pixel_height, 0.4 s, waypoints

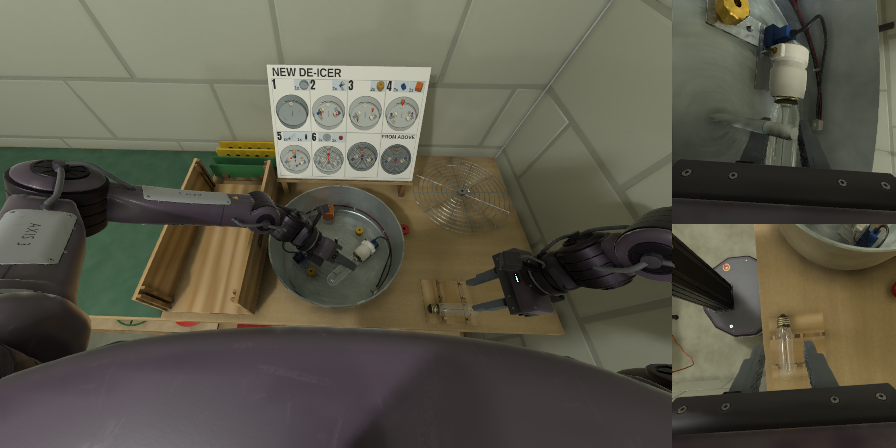R 297 531 143, -38 93 1, 3 0 100, 43. L 31 643 255, 72 66 -22, 48 -71 -51, 30. Base. Camera 686, 0 86 51, 100 0 0

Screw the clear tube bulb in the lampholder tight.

R476294156 L347264043528500527497 B500500500
